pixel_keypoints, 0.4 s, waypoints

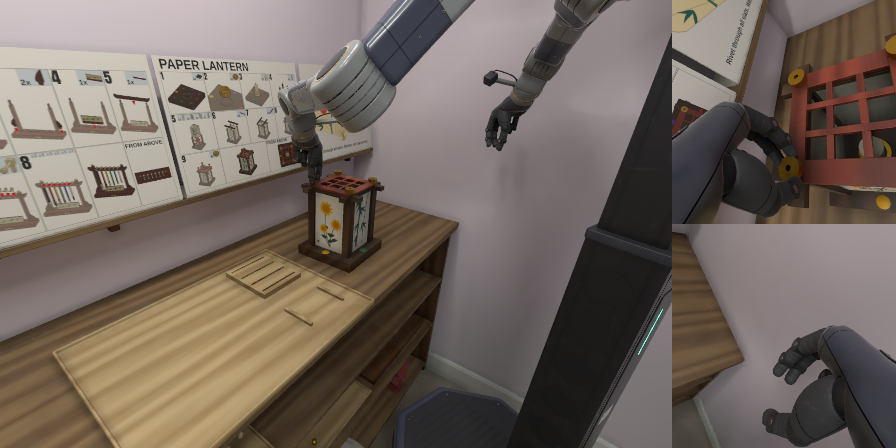R 452 -226 938, -3 91 42, 3 -42 91, 34, tips 15 23 125, 24 71 126, 6 71 125, -10 40 67, -21 39 60. L -62 -126 912, -3 92 40, -12 39 -91, 17, tips 16 -31 124, 24 -63 125, 6 -62 125, -10 -43 56, -22 -42 51. Base. Camera 498, 3 -91 -41

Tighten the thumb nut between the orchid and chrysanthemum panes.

R668312501663382496654377504t500500500i500500500m500500500r500500500l500500499 L477365501473432513481430490t501482494i498509497m500507497r501500500l500500500 B500500500
